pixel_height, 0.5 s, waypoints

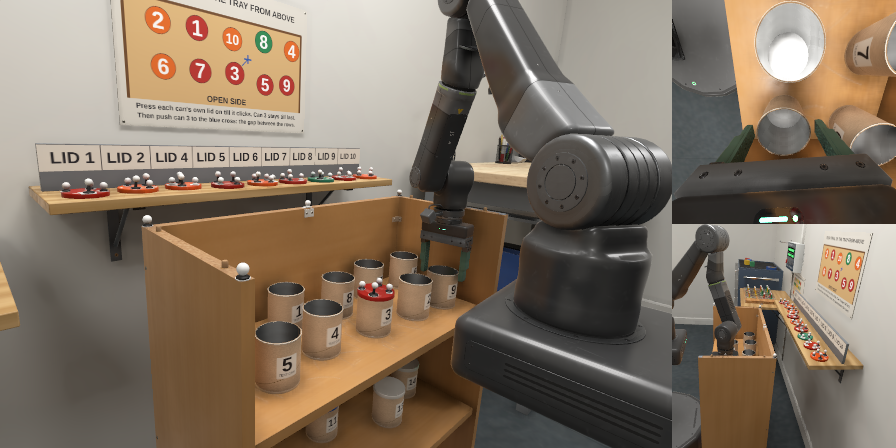R 270 306 889, 0 100 0, -75 0 66, 86. Base. Camera 390, 1 22 98, 100 -4 0

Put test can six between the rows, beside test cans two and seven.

R427248124500500501493 B500500499
